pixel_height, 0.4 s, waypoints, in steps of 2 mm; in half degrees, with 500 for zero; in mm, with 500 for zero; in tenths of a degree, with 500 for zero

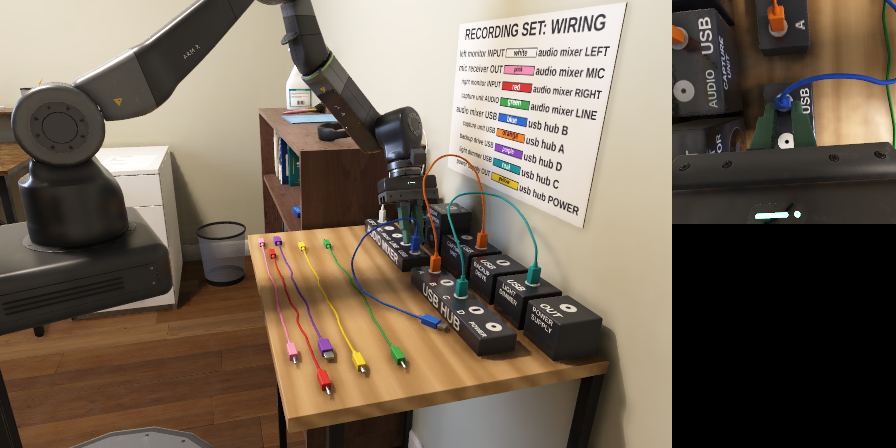R 155 336 863, 11 90 -41, -97 0 -25, 15. Base. Camera 1153, 0 34 94, 100 0 0

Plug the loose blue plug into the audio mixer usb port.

R412242403500500500485 B500500500
